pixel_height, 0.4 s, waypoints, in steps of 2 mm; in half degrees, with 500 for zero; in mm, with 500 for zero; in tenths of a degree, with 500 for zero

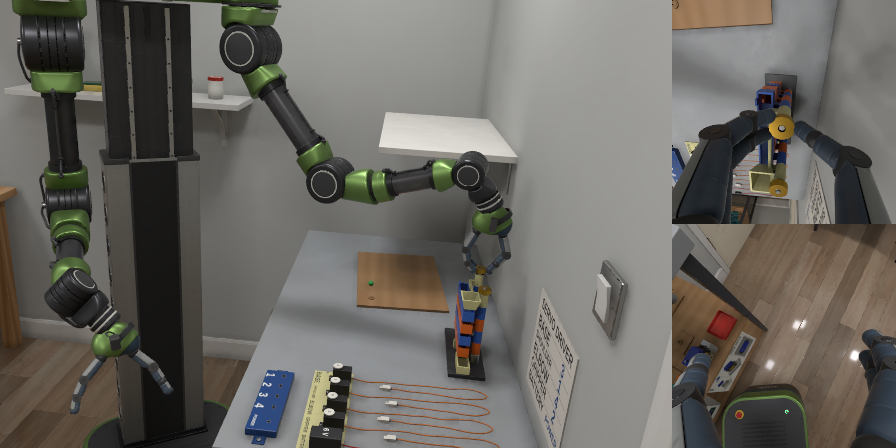R -380 747 1024, 21 87 -45, -90 0 -43, 126, tips 0 -88 137, 12 87 139, -12 87 139. L 375 553 1334, -7 100 1, 98 7 -16, 20, tips 0 19 145, 12 -17 146, -12 -20 146. Base. Camera 1556, 2 33 94, 100 -5 0

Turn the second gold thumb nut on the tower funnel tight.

R121399405t500500500i500500500m500500499 L480265502500434501507t500503500i500496500m500497500 B500500500
